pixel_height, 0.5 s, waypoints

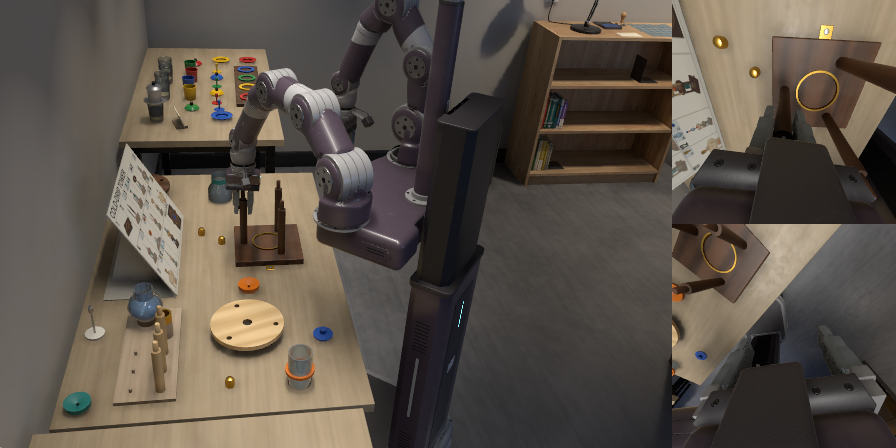R 59 812 1713, 0 100 0, 46 0 89, 94. L -218 964 1636, -1 100 0, 100 1 2, 29. Base. Camera 1103, 3 52 85, 100 -6 0

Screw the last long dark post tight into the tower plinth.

R339154292 L242208140502373499500 B500500500
